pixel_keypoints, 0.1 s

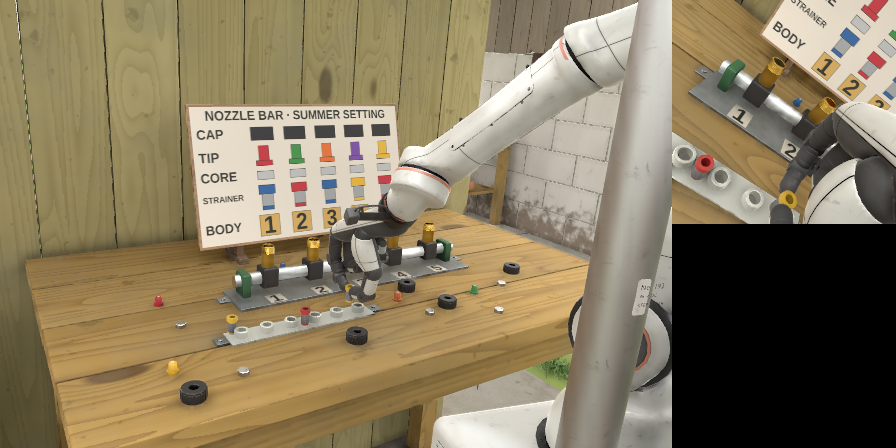R 25 128 1052, -8 93 35, -50 -34 80, 3, tips 24 48 154, 25 82 157, 9 64 89, -14 60 80, -31 59 72. Base. Camera 467, 5 -96 -29

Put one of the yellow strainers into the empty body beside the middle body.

R525491518521585519517580515t501506498i501495498m500500500r499501499l500500500 B500500500
